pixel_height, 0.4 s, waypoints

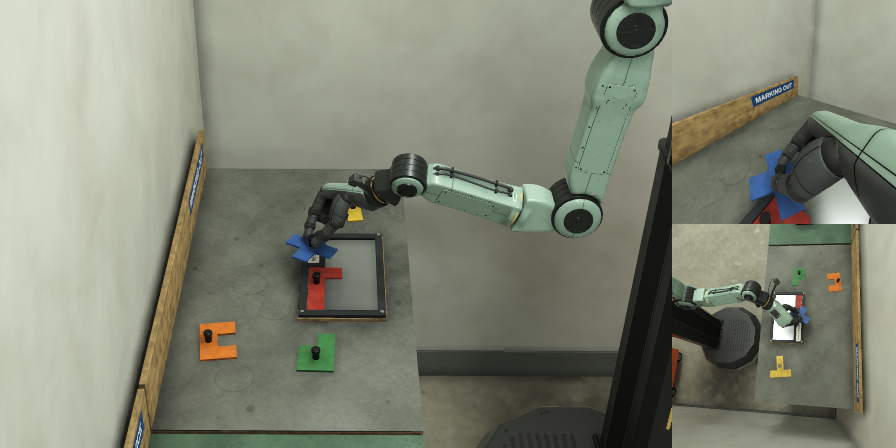R -47 1247 1769, -54 80 -27, -42 2 91, 5, tips 20 38 149, 22 71 150, 8 53 80, -13 49 72. Camera 1344, 0 57 82, 100 0 0

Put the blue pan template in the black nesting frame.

R346233088499452499495t500505499i500495499m500500501r500500500
